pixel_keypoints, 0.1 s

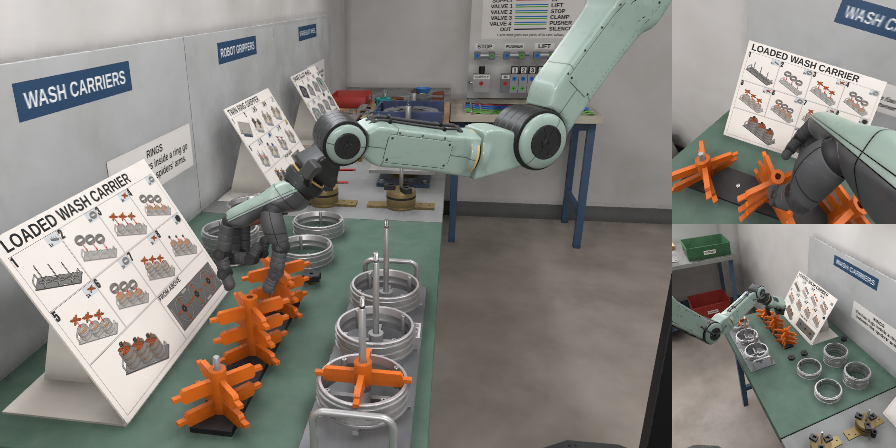R -135 89 944, -7 100 2, -96 -8 26, 28, tips 19 24 148, 20 88 150, 8 52 90, -13 48 80. Base. Camera 543, -2 -94 -35

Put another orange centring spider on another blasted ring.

R418469500428586500397581501t500500500i500500500m500500500r500500499 B500500500
